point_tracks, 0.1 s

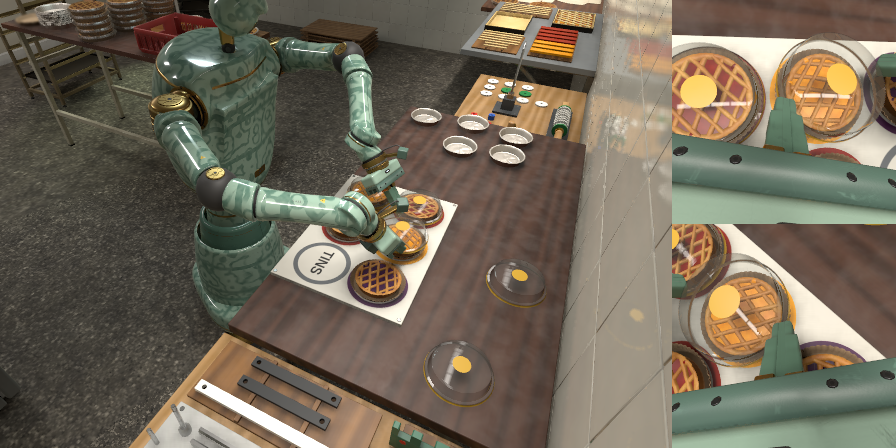R 153 56 1027, 57 37 73, 48 57 -66, 0. L 168 -40 1131, 48 86 19, -66 49 -57, 0. Base. Camera 790, 0 -75 -66
0: (373.3, 228.6, 0.939)
1: (396.3, 243.9, 1.033)
2: (401.2, 249.0, 1.020)
10: (377.7, 167.9, 1.108)
11: (396.5, 209.7, 1.125)
12: (400.9, 206.1, 1.136)
base: (0.000, 0.000, 0.000)

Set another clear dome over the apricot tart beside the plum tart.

0: (373.0, 233.8, 0.948)
1: (395.8, 248.4, 1.042)
2: (400.6, 253.5, 1.029)
10: (377.1, 173.2, 1.117)
11: (395.8, 214.6, 1.134)
12: (400.1, 211.0, 1.145)
